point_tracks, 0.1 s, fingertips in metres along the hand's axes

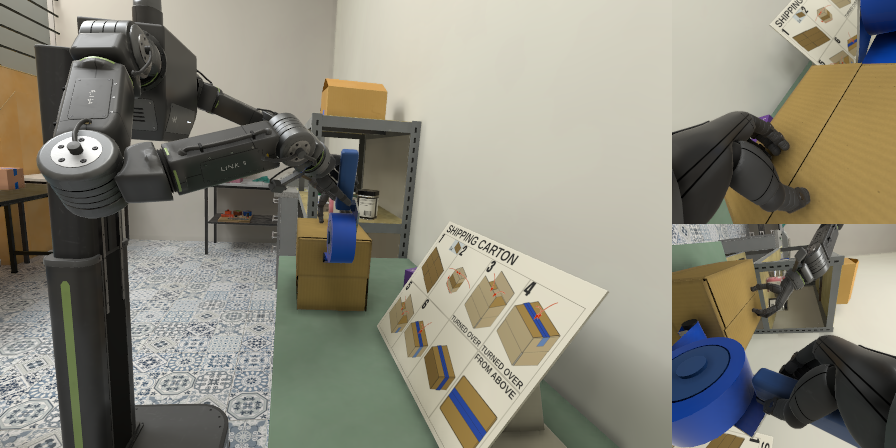R 22 -56 758, 65 68 35, -5 -42 90, 16, tips 14 23 104, 17 53 105, 4 52 103, -10 45 100, -22 38 87. L -14 -10 1064, -9 99 11, -94 -12 31, 47, tips 13 -10 105, 17 -69 106, 4 -71 104, -11 -71 102, -23 -73 92. Base. Camera 1165, 6 -98 -20
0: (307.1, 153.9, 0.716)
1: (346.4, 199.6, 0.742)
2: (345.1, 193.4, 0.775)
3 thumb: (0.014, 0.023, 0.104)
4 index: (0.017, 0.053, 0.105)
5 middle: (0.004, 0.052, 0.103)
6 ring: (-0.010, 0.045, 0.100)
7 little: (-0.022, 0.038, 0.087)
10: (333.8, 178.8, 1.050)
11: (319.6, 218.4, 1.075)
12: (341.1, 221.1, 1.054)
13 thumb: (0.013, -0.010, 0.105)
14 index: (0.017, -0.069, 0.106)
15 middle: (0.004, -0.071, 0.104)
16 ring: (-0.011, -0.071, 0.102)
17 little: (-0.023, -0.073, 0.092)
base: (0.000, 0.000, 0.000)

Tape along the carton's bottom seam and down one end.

0: (307.2, 159.5, 0.719)
1: (345.2, 204.0, 0.753)
2: (346.0, 198.9, 0.771)
3 thumb: (0.013, 0.050, 0.094)
4 index: (0.017, 0.040, 0.100)
5 middle: (0.004, 0.043, 0.100)
6 ring: (-0.010, 0.044, 0.099)
7 little: (-0.016, 0.033, 0.083)
10: (333.7, 181.7, 1.055)
11: (319.1, 221.0, 1.079)
12: (340.8, 223.9, 1.058)
13 thumb: (0.013, -0.009, 0.105)
15 middle: (0.003, -0.070, 0.105)
